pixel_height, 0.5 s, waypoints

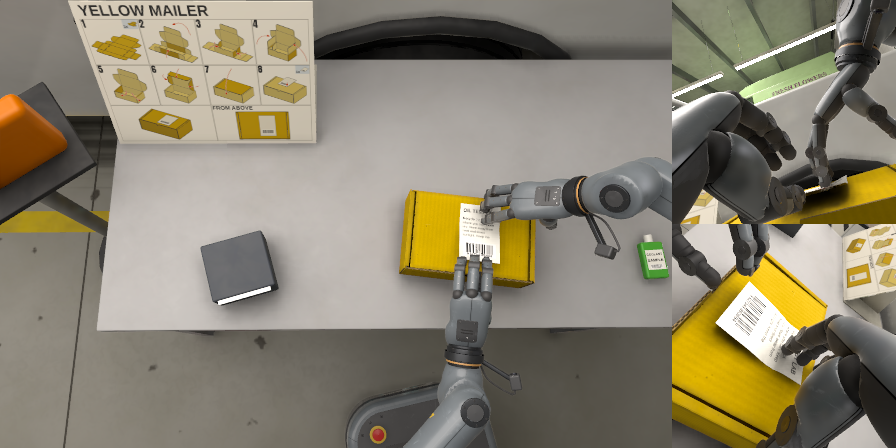R 354 914 248, 10 99 3, -98 9 19, 96, tips 17 -13 122, 29 106 123, 6 108 124, -18 107 121. L 269 895 146, 25 45 86, 16 85 -49, 25, tips 16 -26 123, 25 -68 125, 6 -68 125, -14 -68 121. Base. Camera 1014, 1 97 25, 100 -1 0

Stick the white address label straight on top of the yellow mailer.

R517220095497500496500t500500501i500500500m500500502r500500500 L475274123500500500510t500508501i500493500m500493500r500492500 B500500500
